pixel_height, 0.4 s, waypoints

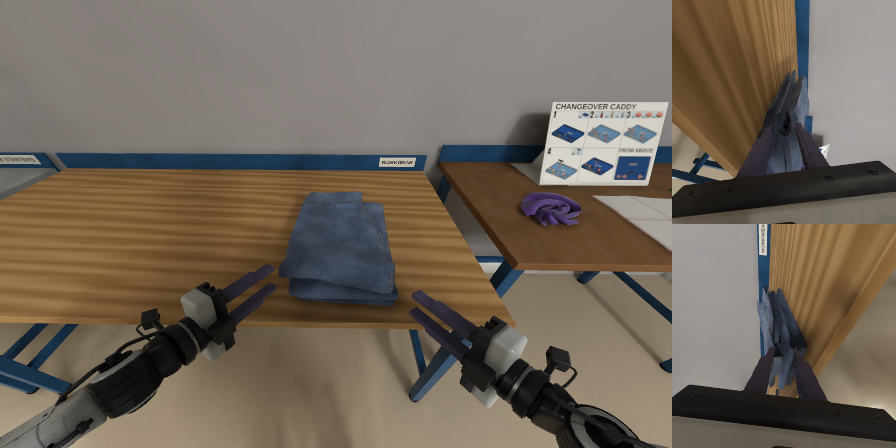R 171 428 246, -51 25 82, 0 96 -30, 34. L -155 427 311, 49 26 83, 0 -96 29, 42. Base. Head 0 40. Camera 504, 0 64 77, 100 0 0

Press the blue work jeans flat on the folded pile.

R418305076499500499500 L277269077498500500500 B500500500
